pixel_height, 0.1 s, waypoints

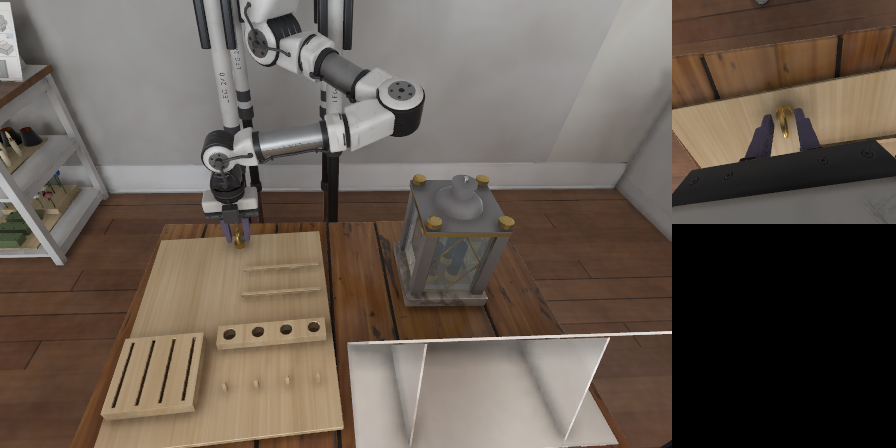R -209 604 622, 0 100 0, 99 0 17, 30. Base. Camera 646, 2 67 74, 100 -3 0

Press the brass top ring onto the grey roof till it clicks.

R237235041500500500470 B500500500
